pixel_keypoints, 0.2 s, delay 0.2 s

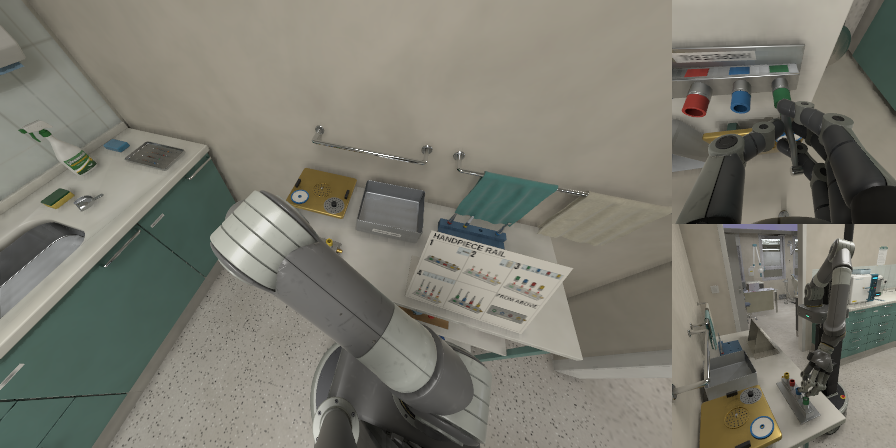R -208 4 939, 4 -1 100, -94 -34 3, 7, tips 0 -11 174, 30 0 175, 0 19 179, -30 1 175. Base. Camera 903, 0 -57 -82

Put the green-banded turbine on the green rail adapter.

R441501502451501502448499502t500502499i500500500m500497499r500499500 B500500500
